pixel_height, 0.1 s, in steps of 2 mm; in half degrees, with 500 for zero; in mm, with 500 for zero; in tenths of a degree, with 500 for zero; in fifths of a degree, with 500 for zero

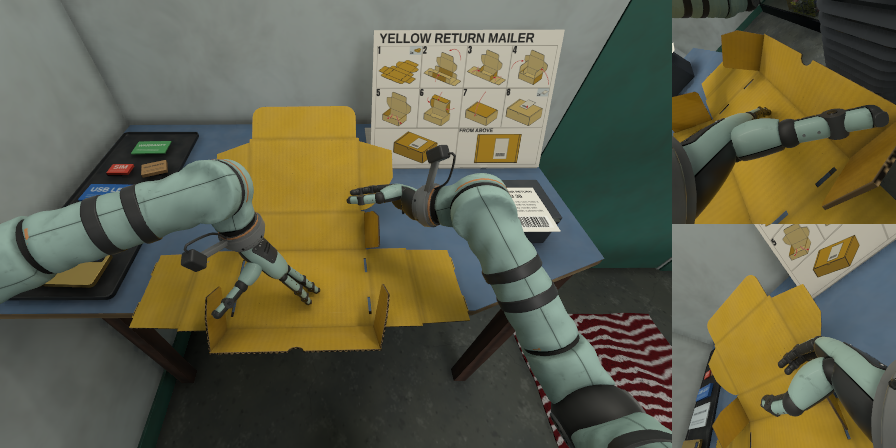R 33 367 395, -98 16 7, 15 56 82, 42, tips 13 12 104, 18 67 106, 3 66 105. L -129 461 265, -38 92 -10, -93 -38 3, 81, tips 92 13 55, 23 -120 82, -2 -133 80. Base. Head 0 35. Camera 1286, 0 74 67, 100 0 0

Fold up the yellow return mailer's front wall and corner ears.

R354196459500500500499t500500500i500500500m501499501 L256295408499501506500t500500500m513515516 B500500500
